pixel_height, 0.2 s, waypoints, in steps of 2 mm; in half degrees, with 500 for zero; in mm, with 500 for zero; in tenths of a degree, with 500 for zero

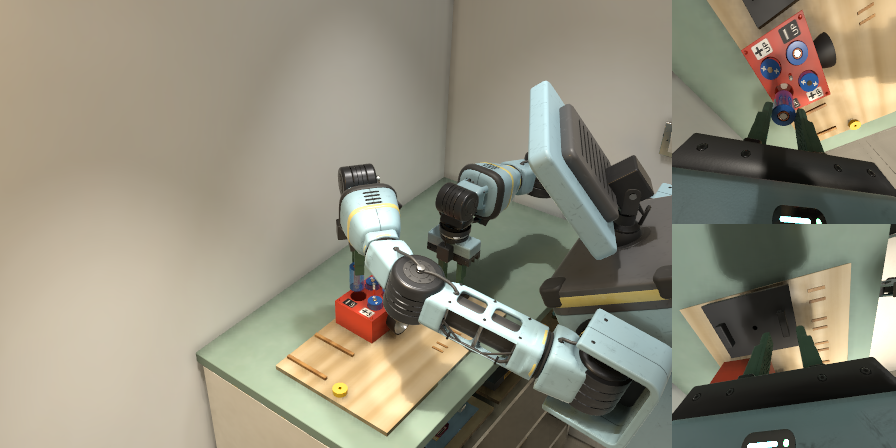R 234 1061 1391, -1 100 0, 75 1 -66, 34. L 20 983 1352, -1 100 -1, 11 -1 -99, 32. Base. Camera 2031, -2 54 84, 100 3 0

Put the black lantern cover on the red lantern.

R451279484500500501500 L357264522500500500468 B500500500
